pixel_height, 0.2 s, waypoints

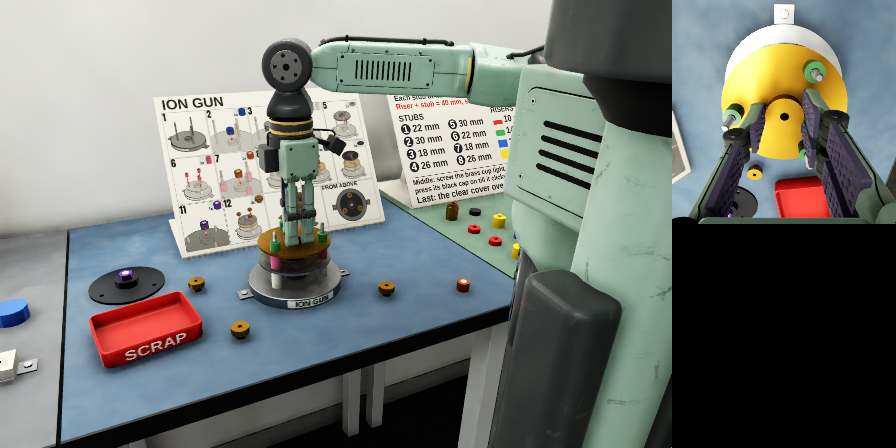R -63 316 702, 0 100 -1, 43 -1 -90, 32. Base. Camera 418, 0 40 92, 100 -1 0

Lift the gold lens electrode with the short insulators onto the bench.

R293216120500500500489 B500500500
